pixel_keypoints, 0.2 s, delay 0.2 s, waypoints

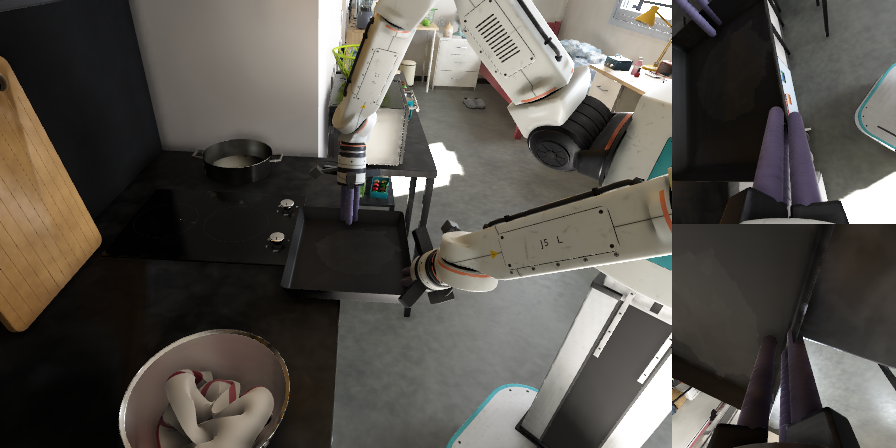R 33 -15 1023, -4 95 30, -84 -20 51, 18. L 147 110 824, -19 24 95, 95 28 12, 9. Camera 570, 3 -83 -56

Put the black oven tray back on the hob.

R514420501515492506509490497 L596568499576581499566577500
